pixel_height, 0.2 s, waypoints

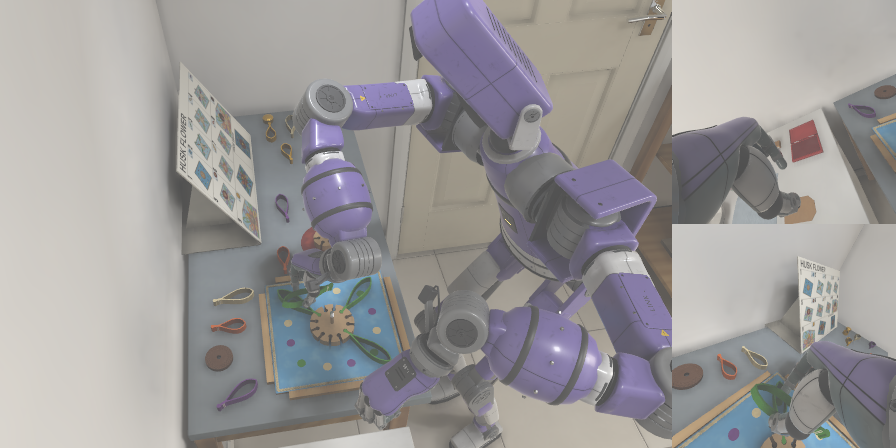R -75 982 712, -19 98 -11, -54 -1 84, 14, tips 15 26 124, 15 65 125, 7 45 63, -10 43 56. L 69 885 422, 0 100 -1, 90 0 43, 20, tips 15 -22 124, 15 -71 125, 7 -43 74, -10 -40 66. Base. Camera 1106, 0 74 68, 100 1 0

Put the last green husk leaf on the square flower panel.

R299319115497471502486t501509498i501492498m500500500r500500500 L383408221500500500499t500500500i500500500m500500500r500500500
